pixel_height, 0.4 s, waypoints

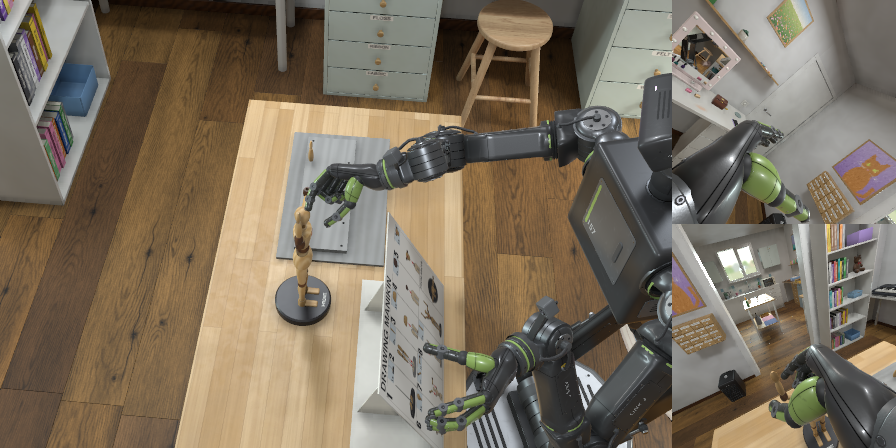R 2 1186 945, -56 62 -54, -72 -4 69, 20, tips 15 22 124, 15 72 126, 6 43 75, -10 40 66, -21 40 59. L 177 1113 564, -100 -2 3, 2 9 100, 96, tips 15 12 123, 21 -106 124, 4 -106 125, -13 -107 122, -28 -104 102. Base. Camera 1599, 2 79 61, 100 -3 0

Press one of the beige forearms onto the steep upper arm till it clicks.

R310203405498500496499t500500500i500500500m500500500r500500500l499500499 L431380485500500500500 B500500500
